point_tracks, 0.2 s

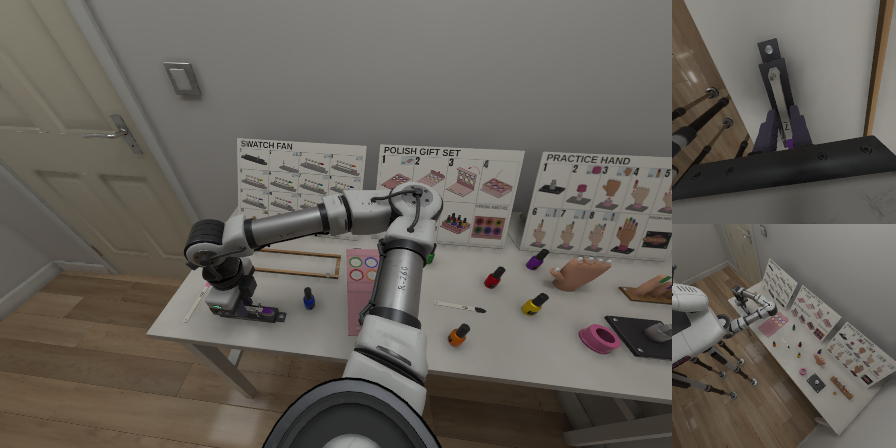R -219 198 538, 0 74 67, 11 -67 74, 18. Base. Camera 545, 0 -74 -67
0: (227.8, 276.5, 0.458)
1: (240.5, 313.1, 0.524)
2: (247.1, 298.2, 0.552)
base: (0.000, 0.000, 0.000)

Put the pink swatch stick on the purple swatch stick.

0: (224.8, 271.6, 0.446)
1: (238.2, 309.6, 0.513)
2: (245.0, 294.6, 0.541)
